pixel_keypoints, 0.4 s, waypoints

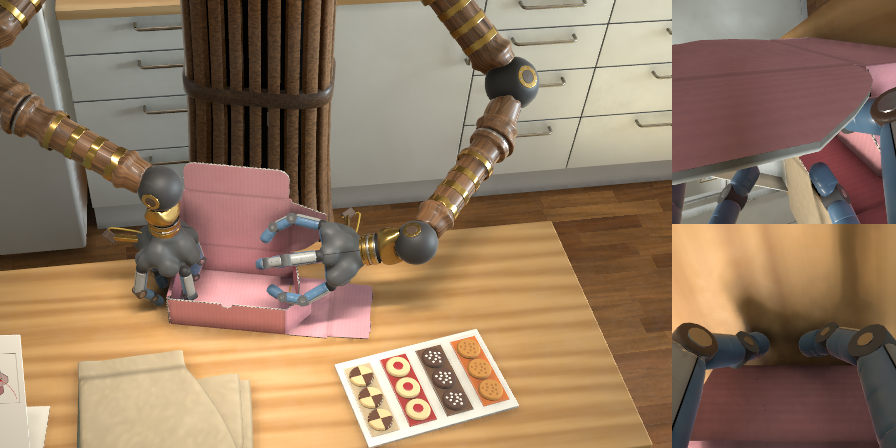R -329 134 1944, -5 70 71, 76 -44 48, 45, tips 0 -32 179, 32 0 179, 0 32 179, -32 1 179. L -122 75 1873, -96 14 24, 24 2 97, 77, tips 0 48 179, 49 0 179, 0 -49 179, -50 0 180. Base. Camera 2365, 5 -70 -71

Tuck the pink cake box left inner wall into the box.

R330539501322610502347590500t500499500i500500500m505496499r503496499 L492549505441557508424560498t500515501i504500500m500496500r485508500 B500500500
